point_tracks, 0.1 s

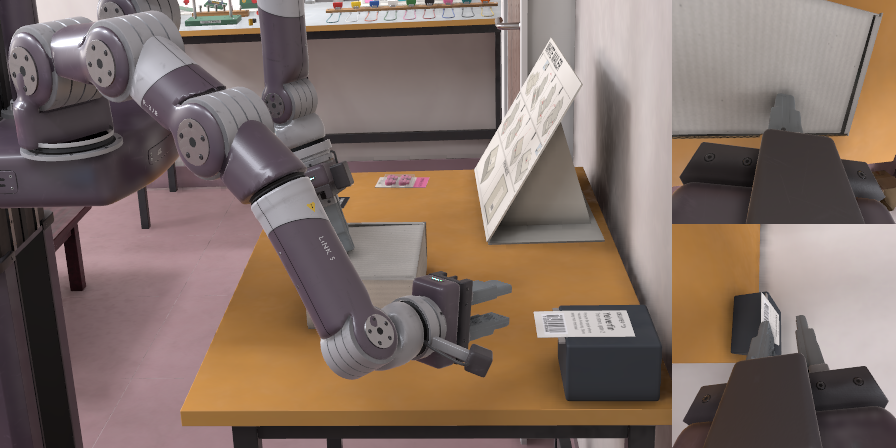R 187 94 1312, 73 -13 67, 4 -97 -23, 29. L 9 30 1635, 34 94 9, -21 16 -96, 0. Base. Camera 652, -5 -94 -33
0: (425.4, 322.6, 1.231)
1: (492.7, 323.1, 1.318)
2: (495.7, 283.1, 1.307)
10: (313.1, 166.4, 1.625)
11: (340.0, 244.7, 1.625)
12: (342.7, 242.2, 1.645)
base: (0.000, 0.000, 0.000)

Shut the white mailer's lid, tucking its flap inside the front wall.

0: (432.5, 324.7, 1.228)
1: (503.1, 325.8, 1.311)
2: (506.2, 285.7, 1.299)
10: (313.3, 166.9, 1.624)
11: (339.9, 245.3, 1.626)
12: (342.6, 242.7, 1.645)
